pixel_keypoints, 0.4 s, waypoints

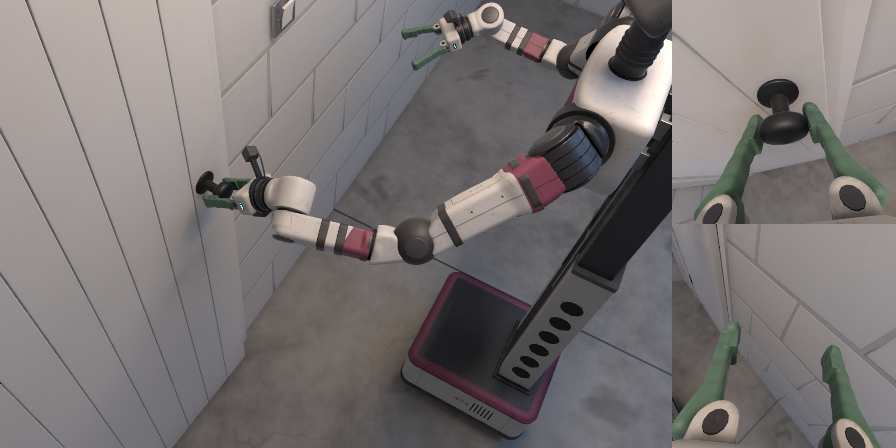R 197 -456 1655, -93 31 19, -17 -84 51, 100. L -238 -65 1310, -78 -6 63, 54 -57 62, 47. Camera 2067, 7 -57 -82

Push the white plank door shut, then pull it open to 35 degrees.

R619214498579262498569215498 L456506465429481471408502478
